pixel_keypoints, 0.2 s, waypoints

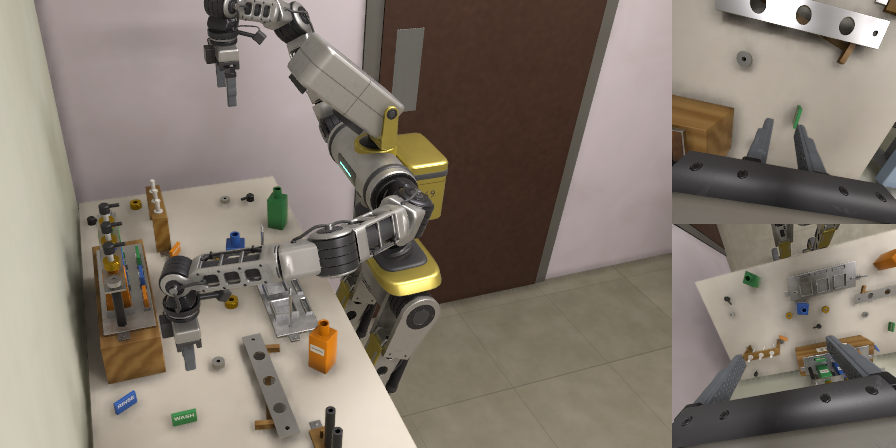R -263 -318 1615, -3 83 56, 34 53 -77, 110. L -296 269 1354, -3 83 56, 33 54 -77, 30. Base. Camera 1983, 3 -83 -56

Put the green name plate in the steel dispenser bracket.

R387228500 L342671499350750499346723499 B500500500
